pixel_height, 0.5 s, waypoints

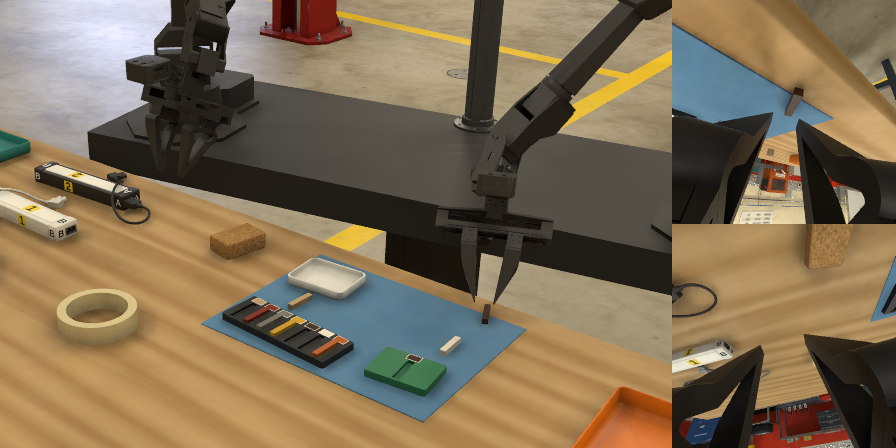R -218 534 1316, -25 91 -34, 78 -2 -62, 40. L 210 624 1130, -15 76 -63, 97 0 -23, 24. Camera 657, 1 43 91, 100 -3 0

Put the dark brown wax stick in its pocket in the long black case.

R170165123500500500499 L487300021500501500500
